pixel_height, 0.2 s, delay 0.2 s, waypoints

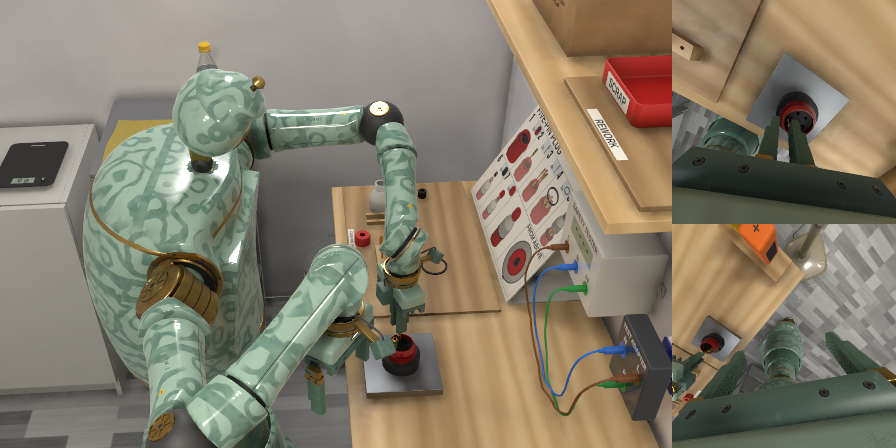R -10 904 758, 0 100 0, -55 0 -84, 110. L 102 1110 1068, -1 100 0, 39 1 -92, 14. Base. Camera 1216, -1 63 78, 100 2 0

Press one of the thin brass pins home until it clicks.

R340377312 L398328088500501500500 B500500500
